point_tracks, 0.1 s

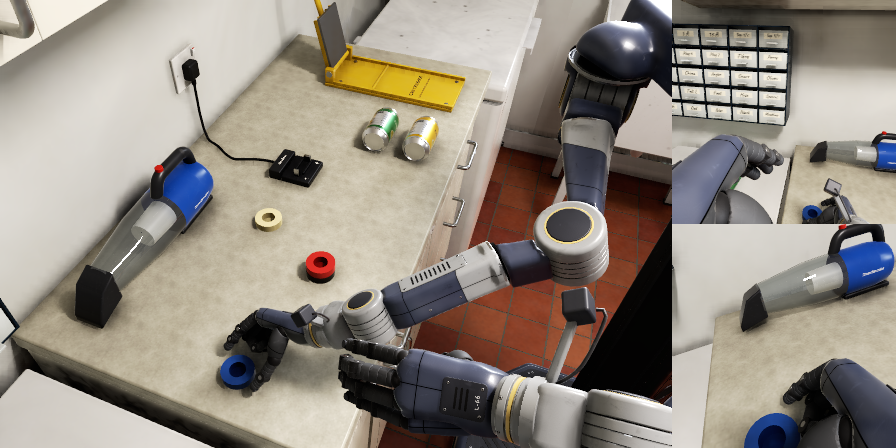R -151 225 911, -62 76 17, -56 -59 57, 50, tips 15 2 125, 15 91 127, 6 44 74, -10 40 66, -22 39 60. L 71 146 620, -28 2 96, 95 15 28, 96, tips 15 12 123, 21 -106 124, 4 -106 125, -13 -107 122, -28 -104 102. Camera 830, 0 -71 -71
0: (287.0, 307.0, 0.890)
1: (252.5, 377.3, 0.891)
2: (232.3, 345.5, 0.932)
3: (0.015, 0.002, 0.125)
4: (0.015, 0.091, 0.127)
5: (0.006, 0.044, 0.074)
6: (-0.010, 0.040, 0.066)
7: (-0.022, 0.039, 0.060)
10: (451.1, 382.6, 0.505)
11: (445.8, 359.0, 0.636)
12: (349.7, 350.3, 0.604)
13: (0.015, 0.012, 0.123)
14: (0.021, -0.106, 0.124)
15: (0.004, -0.106, 0.125)
16: (-0.013, -0.107, 0.122)
17: (-0.028, -0.104, 0.102)

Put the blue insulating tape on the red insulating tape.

0: (283.1, 312.1, 0.894)
1: (247.4, 380.0, 0.898)
2: (230.1, 352.5, 0.932)
3: (0.015, 0.012, 0.124)
4: (0.015, 0.087, 0.126)
7: (-0.021, 0.039, 0.060)
10: (450.5, 382.4, 0.505)
11: (445.3, 359.0, 0.636)
12: (349.2, 350.2, 0.604)
